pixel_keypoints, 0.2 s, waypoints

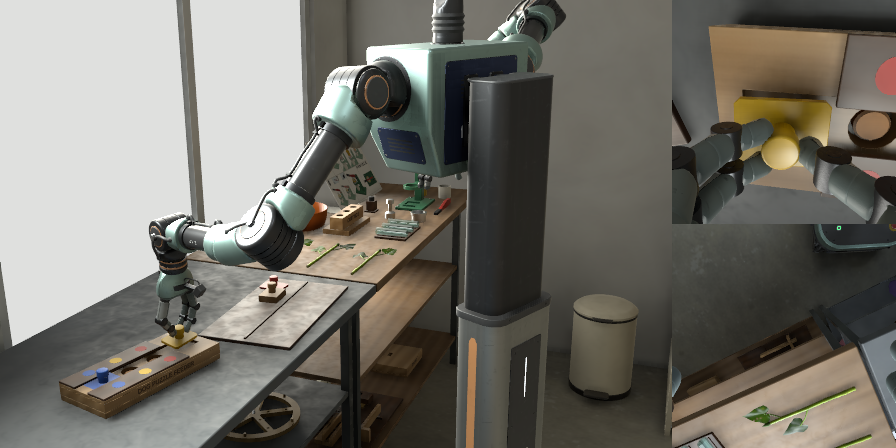R 292 -125 2147, 2 96 27, -74 20 -65, 126, tips 0 -75 146, 12 74 147, -12 74 147. L -350 228 1718, -3 90 43, -58 33 -75, 13, tips 0 16 145, 12 -15 147, -12 -14 147. Base. Camera 770, -2 -96 -27

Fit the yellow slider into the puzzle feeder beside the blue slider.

R605367500i500500500m500500500 L338584501338657504345651498t500484493i500513495m500513495 B500500500
